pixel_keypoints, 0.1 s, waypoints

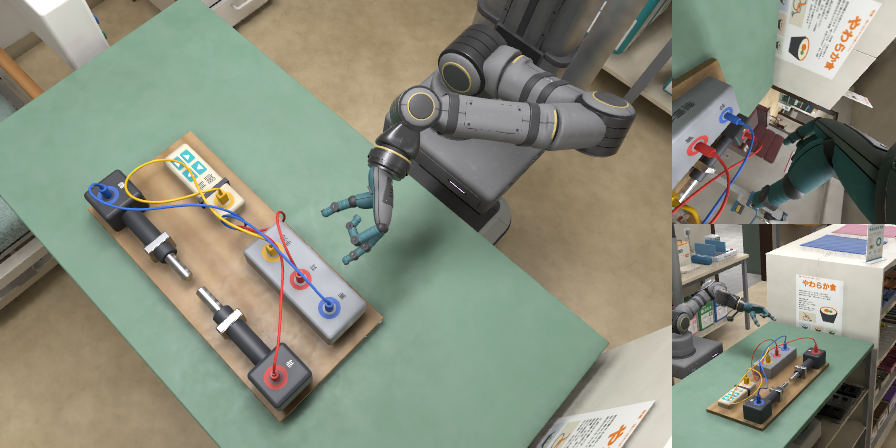R 4 16 849, -84 49 25, 38 84 -39, 48, tips 13 -3 105, 13 81 106, 5 36 62. Base. Camera 996, 1 -39 -92

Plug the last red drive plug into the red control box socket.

done
